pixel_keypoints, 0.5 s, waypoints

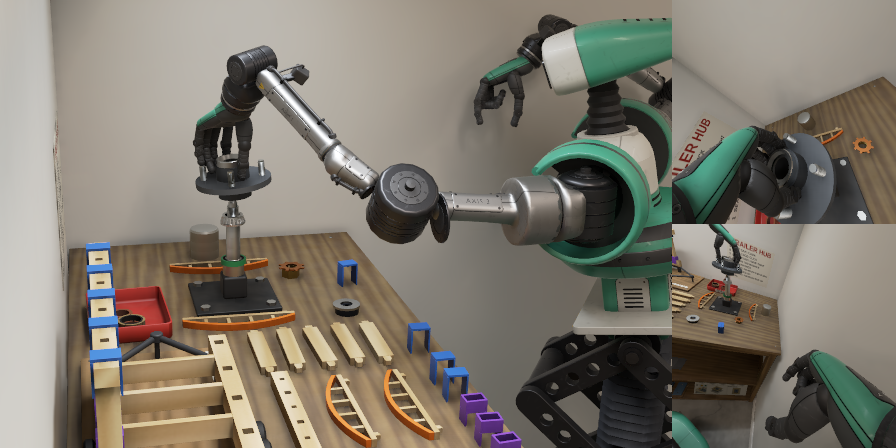R 335 -218 2042, -6 100 6, -99 -7 14, 36, tips 15 11 125, 15 82 126, 7 44 74, -10 40 66, -22 39 59. L -179 -96 1698, -1 95 31, 56 26 -79, 46, tips 17 -19 124, 24 -80 126, 3 -79 125, -13 -72 122, -27 -84 109. Base. Camera 1541, 2 -95 -31

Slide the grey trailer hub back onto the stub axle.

R665256500675344500645340500t500500500i500500500m500500500r500500500l500500499 L402336506405443508392431501t504449475i497535490m501518495r500500500l499503501 B500500500
